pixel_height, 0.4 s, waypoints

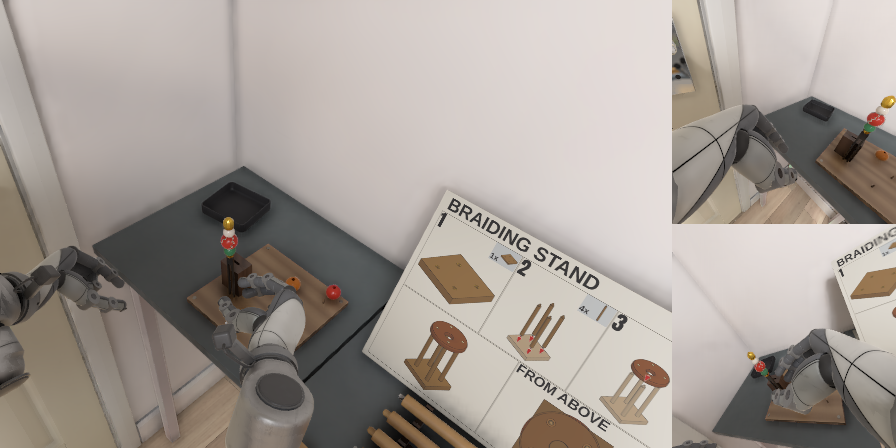R -79 578 479, -65 42 64, 69 -3 72, 20, tips 16 32 135, 25 68 135, 7 69 135, -11 43 72. L -270 644 526, 62 74 24, 36 0 -93, 15, tips 15 -29 135, 17 -72 135, 7 -47 80, -11 -44 71. Base. Camera 737, 7 67 74, 99 -10 0

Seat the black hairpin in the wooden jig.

R237295159500500500501t500500500i500500500m500500500r500500500 L115291093t500500500i500500500m500500501r500500500 B503485532
